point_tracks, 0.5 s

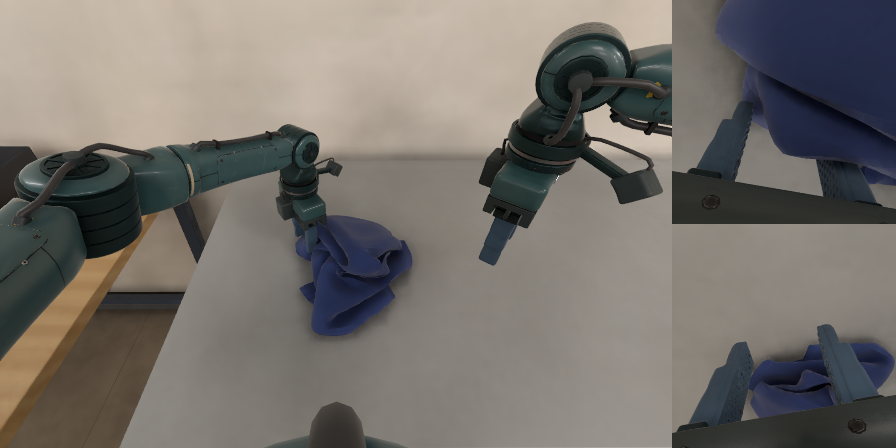R 210 22 416, 0 75 67, -64 51 -58, 50. L -63 30 667, 1 75 66, 50 57 -66, 46. Base. Head 0 41. Camera 673, 0 -75 -66
0: (536.3, 158.0, 0.336)
1: (506.5, 225.9, 0.436)
2: (487.7, 255.3, 0.395)
10: (299.7, 189.8, 0.588)
11: (311.7, 247.1, 0.645)
12: (297.8, 228.2, 0.688)
base: (0.000, 0.000, 0.000)
head: (0.002, 0.720)

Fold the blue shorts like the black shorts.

0: (536.3, 157.7, 0.336)
1: (506.5, 225.6, 0.436)
2: (487.7, 255.1, 0.395)
10: (300.3, 195.6, 0.597)
11: (312.3, 251.6, 0.655)
12: (298.4, 232.8, 0.698)
